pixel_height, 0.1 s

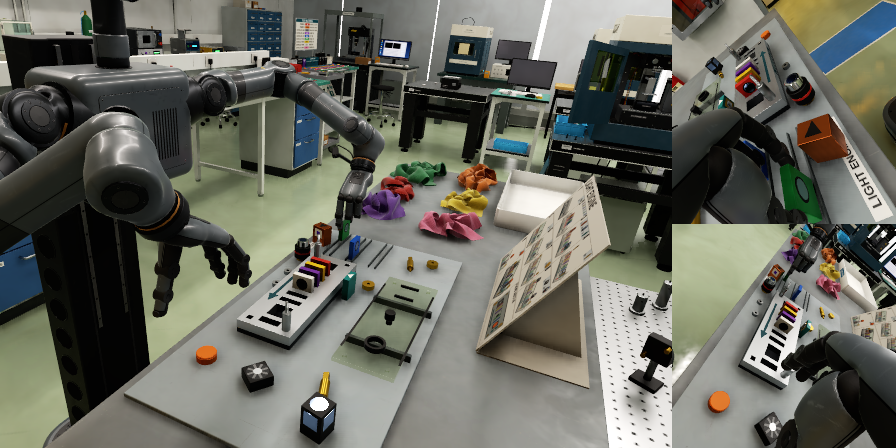R -170 360 562, -1 100 -1, 54 1 84, 96, tips 17 -13 122, 29 106 123, 6 107 125, -18 107 121. L 63 483 1121, 0 100 0, 28 -1 96, 23, tips 15 -19 123, 26 -73 125, 6 -44 66, -13 -41 59. Base. Camera 545, 3 40 92, 100 -7 0

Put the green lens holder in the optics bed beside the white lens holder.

R195288185t500500500i500500500m500500500r500500500 L344217080500493500485t503483497i499517496m500500498r500499499 B500500500
